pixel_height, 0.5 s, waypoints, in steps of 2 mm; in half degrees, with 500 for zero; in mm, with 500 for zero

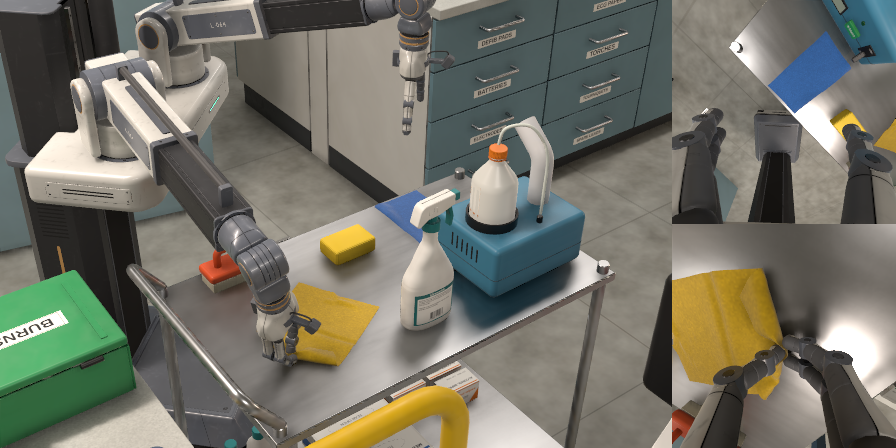R -96 1146 1265, 12 97 23, -44 26 -86, 0, tips 0 -7 146, 12 6 147, -12 6 147. L 149 941 1783, 0 100 0, -18 0 -98, 126, tips 0 75 145, 12 -74 147, -12 -74 147. Camera 2020, -1 57 82, 100 1 0

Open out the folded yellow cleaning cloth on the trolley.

R287350437500500500513t500493500i500508500m500508500 L410110539500500500500
